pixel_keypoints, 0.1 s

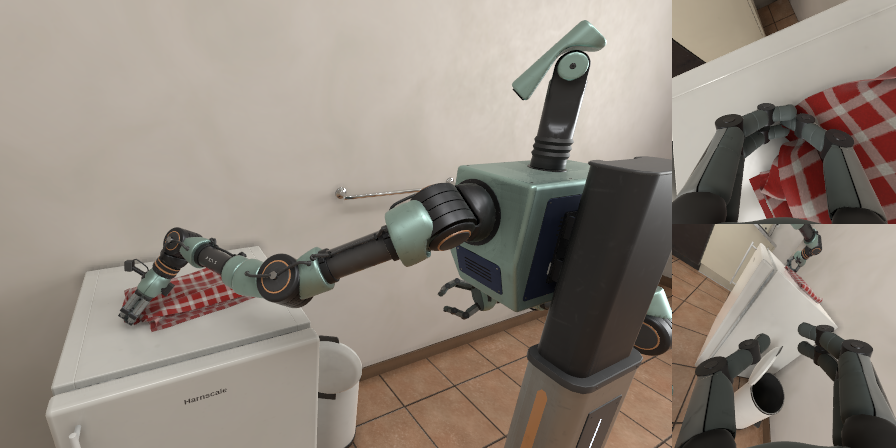R 326 225 1068, -99 12 -9, -15 -91 40, 30, tips 0 -24 145, 12 23 147, -12 23 146. L -513 232 893, -62 79 6, -11 -16 98, 0, tips 0 4 142, 12 4 134, -12 -1 137. Camera 1419, 4 -93 -35

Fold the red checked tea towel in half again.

R647604500611627498606598502t500500500i500501499m500500500 L321583503296637505290643497t500479485i500504499m500510496
